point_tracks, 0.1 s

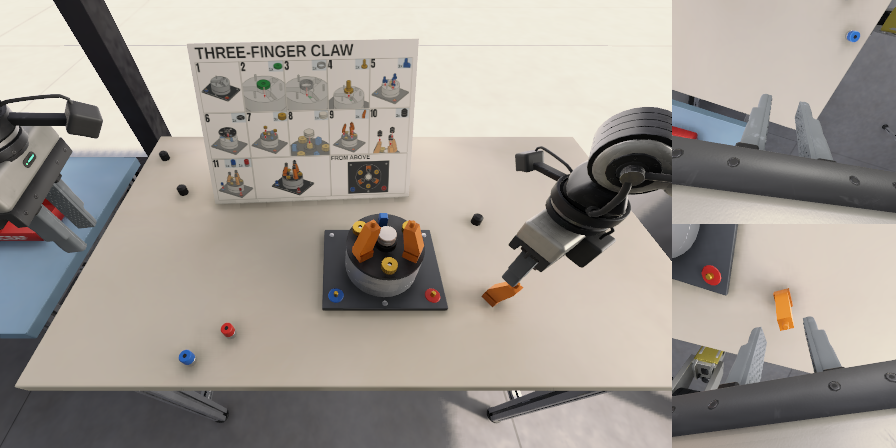R 271 64 440, 0 62 78, 85 -41 33, 40. L -314 8 370, 0 62 78, 16 77 -61, 26. Base. Head 0 52. Camera 494, 0 -62 -78
0: (574.0, 213.4, 0.346)
1: (509.3, 277.3, 0.430)
2: (536.4, 258.0, 0.450)
10: (-12.2, 149.5, 0.276)
11: (68.3, 245.6, 0.355)
12: (82.3, 215.4, 0.384)
base: (0.000, 0.000, 0.000)
head: (-0.001, 0.902)

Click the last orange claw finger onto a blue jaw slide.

0: (565.2, 221.7, 0.359)
1: (504.2, 282.4, 0.442)
2: (530.3, 262.9, 0.463)
10: (-12.2, 149.5, 0.276)
11: (68.3, 245.6, 0.356)
12: (82.3, 215.4, 0.384)
